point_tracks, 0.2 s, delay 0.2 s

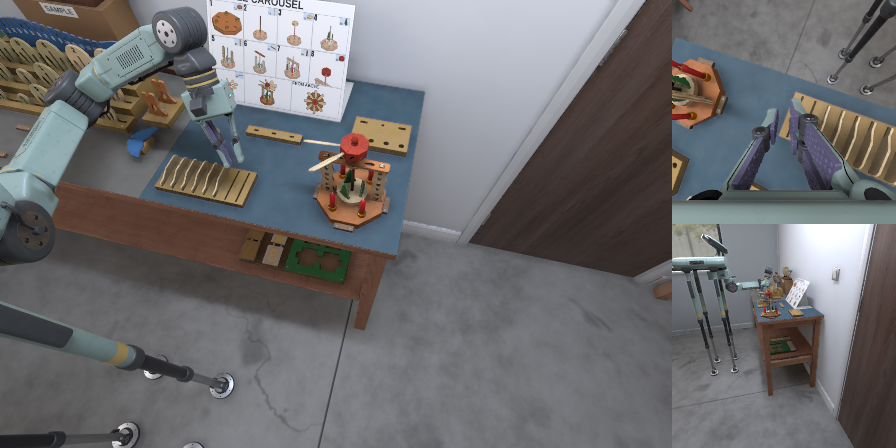R -227 -150 745, 21 80 55, -98 20 9, 14. Base. Camera 1541, 0 -51 -86
0: (209.0, 99.7, 0.678)
1: (239.2, 152.9, 0.743)
2: (224.6, 156.3, 0.746)
base: (0.000, 0.000, 0.000)

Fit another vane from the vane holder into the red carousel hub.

0: (211.4, 101.2, 0.705)
1: (227.6, 156.3, 0.769)
2: (213.5, 155.0, 0.773)
